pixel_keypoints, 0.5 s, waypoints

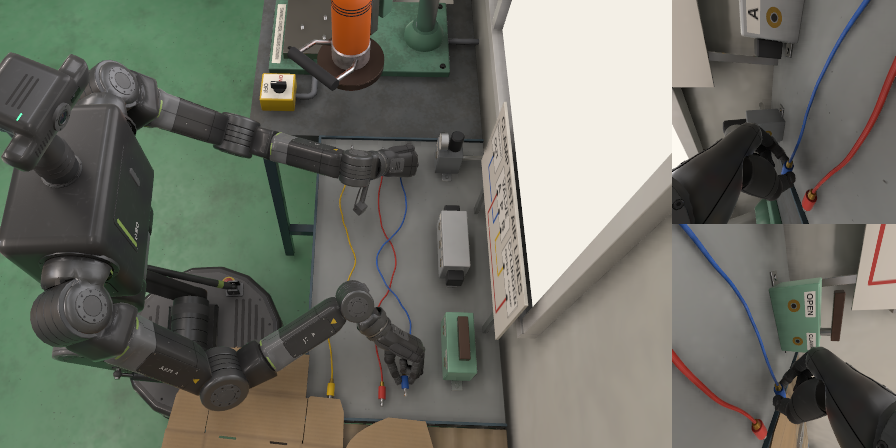R 145 329 1276, 2 94 34, 100 -2 0, 2, tips 15 35 124, 15 61 125, 7 44 70, -10 40 62, -21 40 56. L 163 -162 1514, 8 -33 94, -99 -12 5, 3, tips 15 -34 124, 16 -61 125, 6 -44 71, -9 -40 63, -21 -39 56. Base. Camera 1326, -1 -44 -90

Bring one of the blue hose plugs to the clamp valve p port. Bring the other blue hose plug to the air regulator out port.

R554587497566662496572656498t501513495i502487496m500500495r500501496l500501496 L559414480564382474569388475t501495498i501506498m500500496r500499496l500500498 B500500500
